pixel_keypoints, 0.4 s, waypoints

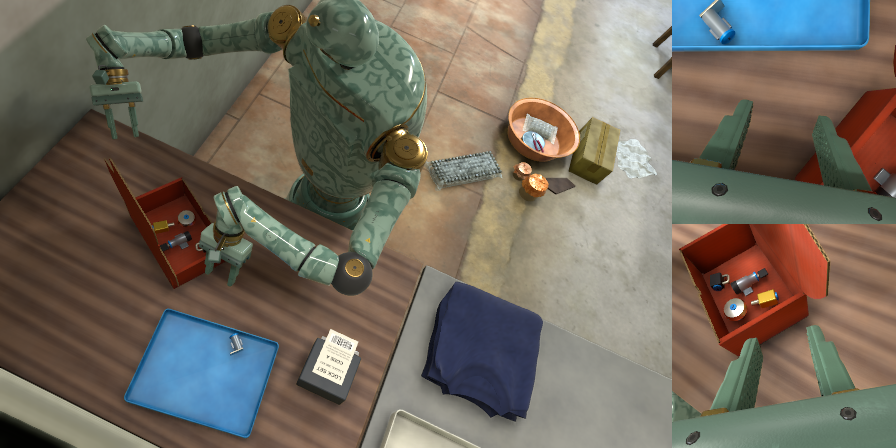R -530 -228 1204, 9 96 26, -95 16 -27, 39. L -278 121 1153, -27 76 59, -89 -44 15, 52. Base. Camera 1226, 18 -47 -86

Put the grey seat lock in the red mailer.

L399562485382624464413627482 B500500500
